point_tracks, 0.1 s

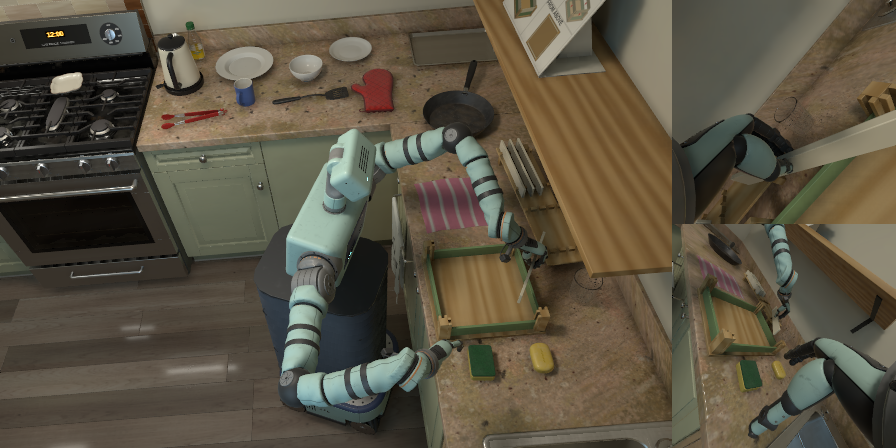R 257 331 1383, 24 52 82, 74 -64 19, 81, tips 13 -10 103, 18 89 104, 3 90 105. L 577 120 1667, 17 66 74, -99 8 15, 0, tips 5 -34 103, 18 -43 103, 2 -50 105. Base. Camera 2421, -7 -65 -76
0: (436.4, 342.3, 1.284)
1: (426.1, 373.8, 1.373)
2: (455.4, 345.3, 1.392)
3: (0.013, -0.010, 0.103)
4: (0.018, 0.089, 0.104)
5: (0.003, 0.090, 0.105)
10: (535.9, 237.8, 1.579)
11: (528.5, 264.1, 1.669)
12: (535.6, 263.6, 1.666)
13: (0.005, -0.034, 0.103)
14: (0.018, -0.043, 0.103)
15: (0.002, -0.050, 0.105)
base: (0.000, 0.000, 0.000)

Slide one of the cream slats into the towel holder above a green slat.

0: (436.4, 342.2, 1.284)
1: (426.1, 373.8, 1.373)
2: (455.3, 345.3, 1.392)
10: (535.4, 238.1, 1.578)
11: (528.7, 264.2, 1.668)
12: (535.8, 263.7, 1.665)
13: (0.025, -0.070, 0.079)
14: (0.016, -0.024, 0.092)
15: (0.004, -0.031, 0.094)
